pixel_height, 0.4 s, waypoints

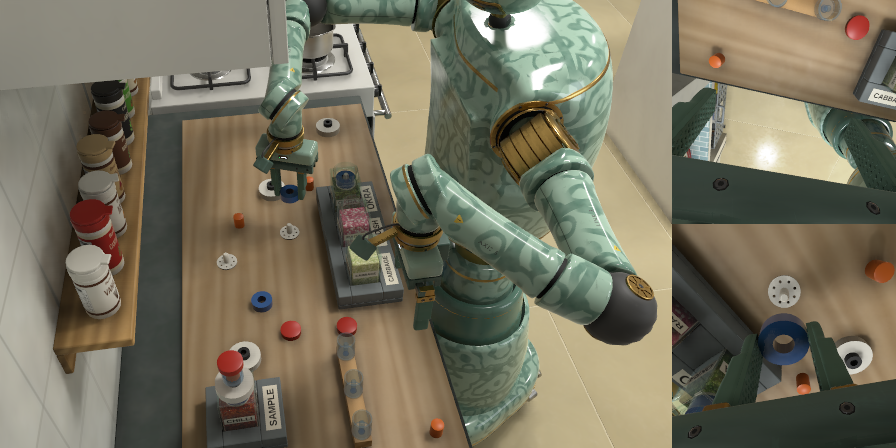R -94 917 994, 1 100 0, -97 1 23, 38. L 113 797 641, 1 100 0, -16 0 99, 110. Base. Camera 1037, 0 71 70, 100 0 0

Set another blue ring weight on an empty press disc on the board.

R287213067500501501494 L410289241500500501500 B500500500
